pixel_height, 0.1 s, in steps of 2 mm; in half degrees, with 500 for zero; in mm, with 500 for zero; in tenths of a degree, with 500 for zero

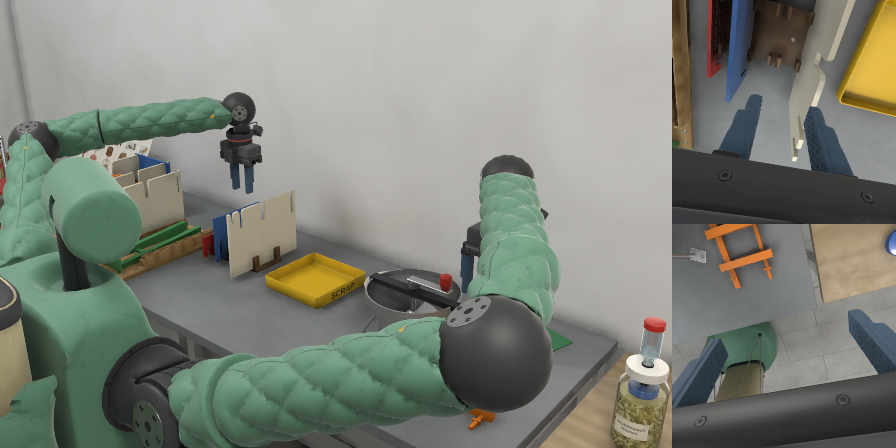R 272 619 1149, 0 100 0, 73 0 -68, 110. L -252 682 1886, 0 100 0, 76 0 -65, 40. Base. Camera 1736, 0 39 92, 100 1 0

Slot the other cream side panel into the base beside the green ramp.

R496296558 L253191522500500500500 B500500500
